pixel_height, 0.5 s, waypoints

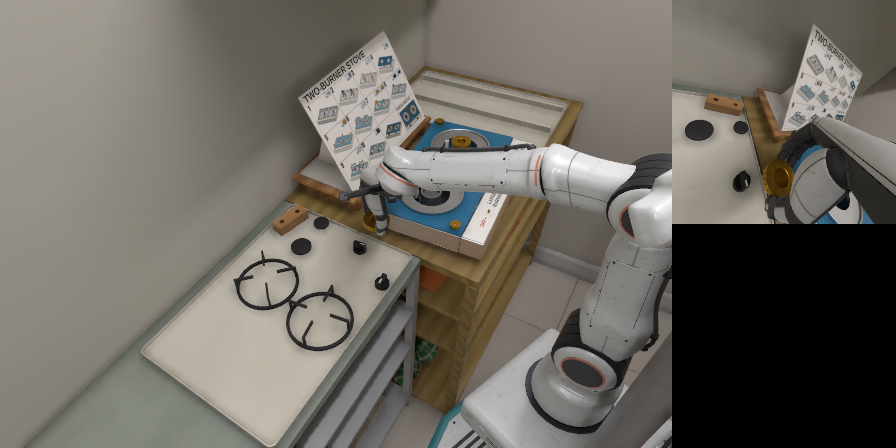R 30 842 846, -1 100 2, -18 -2 98, 58, tips 22 26 177, 33 105 178, 9 105 178, -14 61 79, -31 60 72. Base. Camera 942, -6 71 70, 100 8 0

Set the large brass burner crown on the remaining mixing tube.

R417184132501500499485t501516497i499493499m500492499r500500500l501500500 B500500500
